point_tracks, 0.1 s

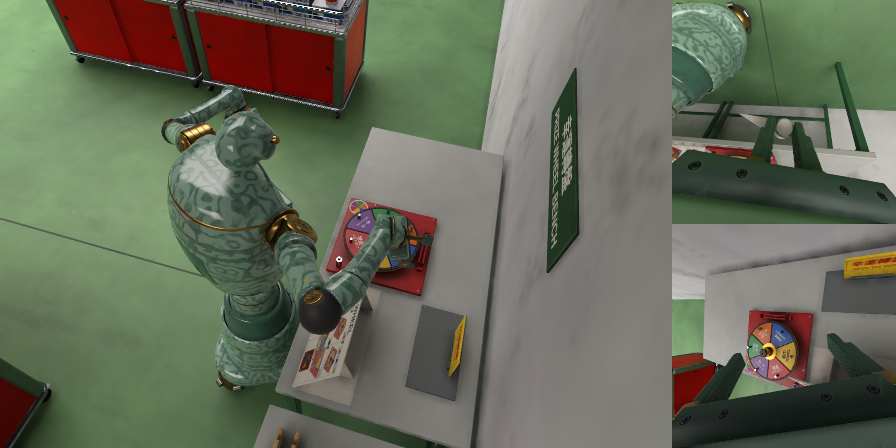R 207 60 1328, 38 21 90, 4 97 -24, 110. L -326 -359 1961, 42 73 54, 53 -68 50, 23. Base. Camera 1501, 2 -59 -81
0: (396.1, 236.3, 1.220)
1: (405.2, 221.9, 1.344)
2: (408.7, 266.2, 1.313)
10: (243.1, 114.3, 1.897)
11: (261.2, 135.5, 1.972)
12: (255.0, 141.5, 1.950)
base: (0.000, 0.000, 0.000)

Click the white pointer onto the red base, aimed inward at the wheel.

0: (396.1, 236.3, 1.220)
1: (405.2, 221.9, 1.344)
2: (408.8, 266.2, 1.313)
10: (255.6, 120.4, 1.867)
11: (268.4, 145.3, 1.938)
12: (262.5, 148.4, 1.927)
